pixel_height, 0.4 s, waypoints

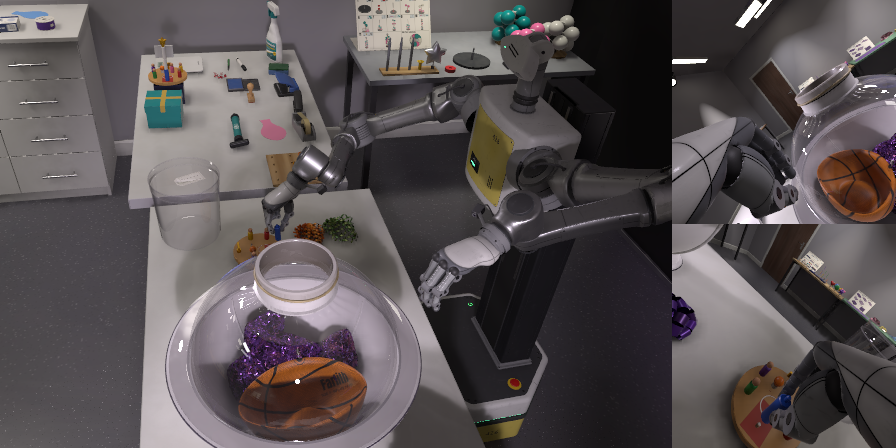R -118 1120 1387, -3 100 -1, -89 -3 -45, 3, tips 16 38 134, 17 66 135, 7 48 68, -11 47 60. L 225 807 809, -35 91 -23, 76 42 49, 8, tips 17 -38 134, 25 -62 136, 7 -63 135, -12 -64 131. Base. Camera 1204, 3 62 78, 100 -5 0

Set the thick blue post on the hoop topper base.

R277232065499500501497t500513496i502486496m500500500r500500500 L431295397500500500501t500500500i500499500m500499500r500500500 B500499500
